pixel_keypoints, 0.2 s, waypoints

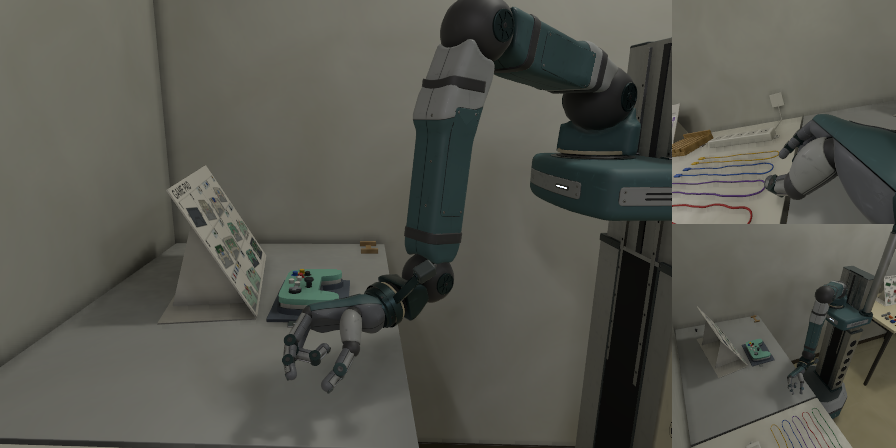R -31 182 568, -28 68 -68, -96 -22 18, 18, tips 15 24 125, 15 70 125, 6 44 75. Base. Camera 1178, -1 -97 -23

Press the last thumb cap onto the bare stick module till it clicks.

R502608501490730502460717502t499499500i500500500m500500499 B450502462
